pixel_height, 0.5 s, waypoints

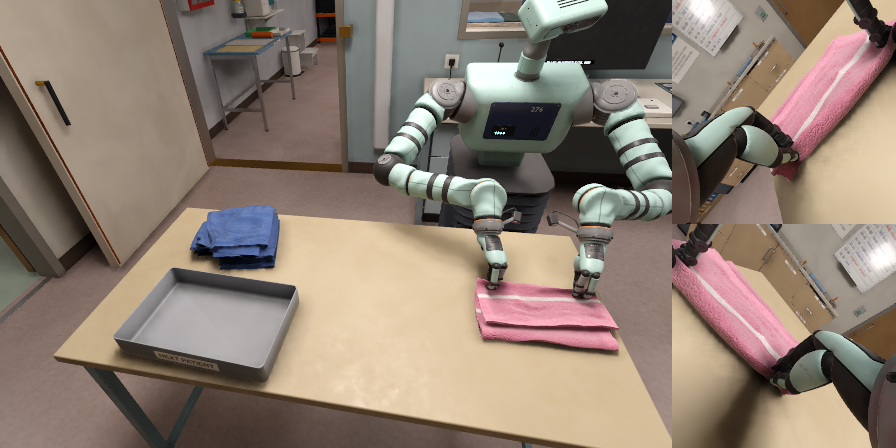R 328 627 582, -2 98 -18, -8 -18 -98, 1, tips 13 31 105, 18 44 106, 4 45 105. L 505 627 548, -5 98 -17, 29 18 94, 0, tips 13 -31 105, 18 -42 105, 3 -43 105. Base. Camera 653, -3 60 80, 100 5 0

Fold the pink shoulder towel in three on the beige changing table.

R490281026500500500499t500497498i500509499m500511500 L576290026500500500500t501502497i500491499m500489499 B499500500
